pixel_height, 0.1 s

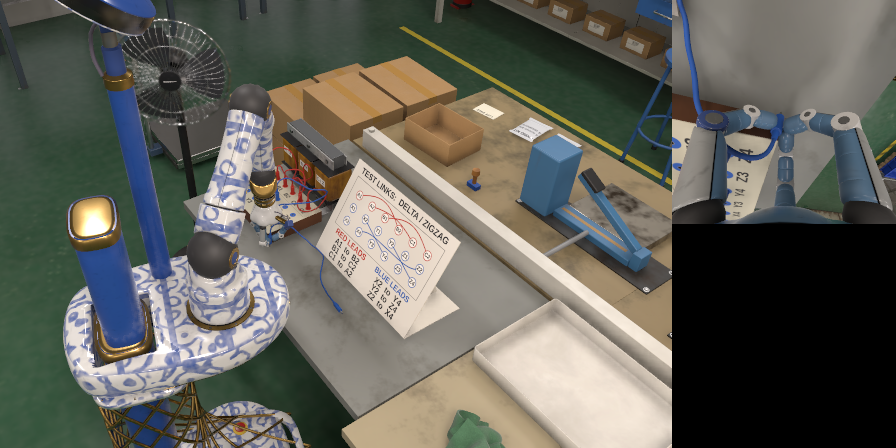R -185 1325 1458, 1 100 0, -94 1 -34, 7, tips 0 -17 133, 7 4 130, -7 7 130. Base. Camera 1359, 1 65 76, 100 -1 0

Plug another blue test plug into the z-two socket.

R267239036500497500493t500507497i497499499m503496498 B500500500
